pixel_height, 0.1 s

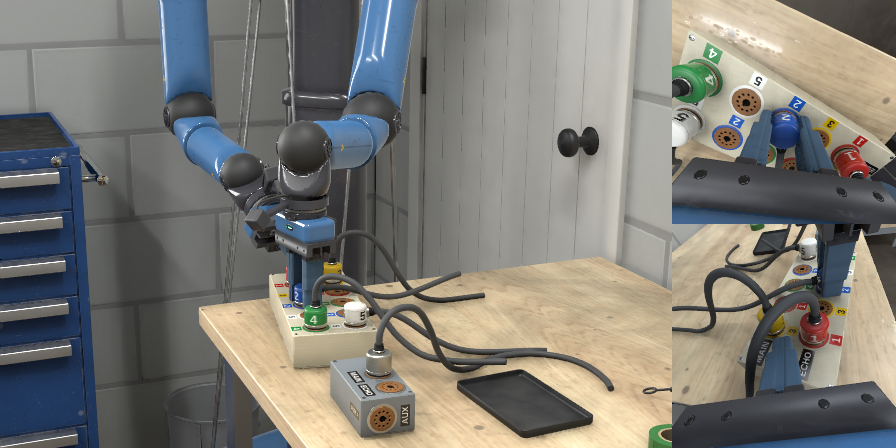R -48 538 1703, 50 50 -71, -81 -1 -58, 0. L -47 541 1563, 0 100 -1, -52 0 85, 30. Camera 608, 0 27 96, 100 0 0

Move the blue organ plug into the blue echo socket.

R305279043507499504501 L304296065501500500515
